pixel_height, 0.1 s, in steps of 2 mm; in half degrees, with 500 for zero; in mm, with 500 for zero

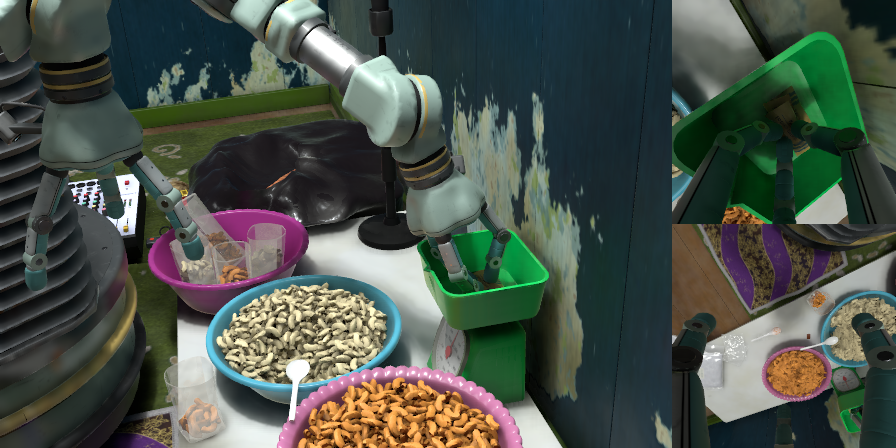R -242 349 677, 0 100 0, 71 0 70, 142, tips 0 -82 147, 71 41 147, -71 41 147. L 131 521 840, 34 94 -4, 93 -33 19, 9, tips 0 17 146, 9 -5 146, -10 -5 146. Camera 777, -4 46 89, 100 8 0

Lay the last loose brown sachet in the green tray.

R114240214500500500500 L475278128500500500516t500503500i509495501m492494501
